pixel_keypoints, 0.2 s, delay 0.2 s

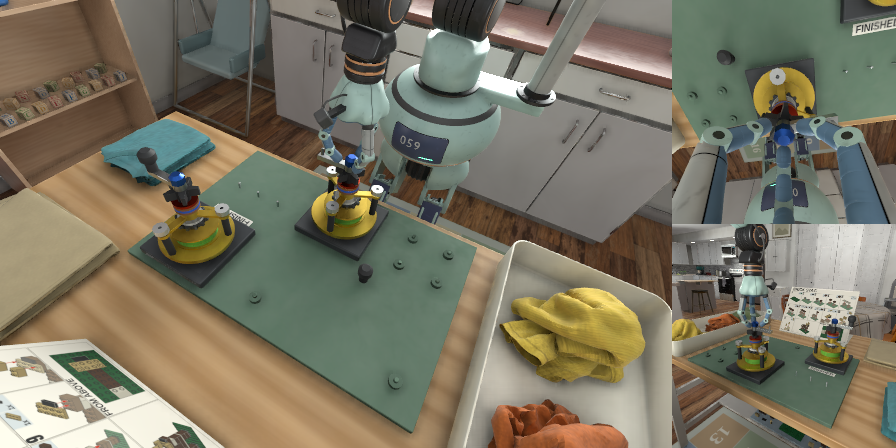R 29 -121 594, -8 66 74, -36 -72 60, 33, tips 0 -25 147, 21 12 146, -21 12 146. Base. Camera 553, 8 -66 -75

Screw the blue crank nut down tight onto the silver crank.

R523307502530406521499394482t500500500i501500501m500500500 B500500500
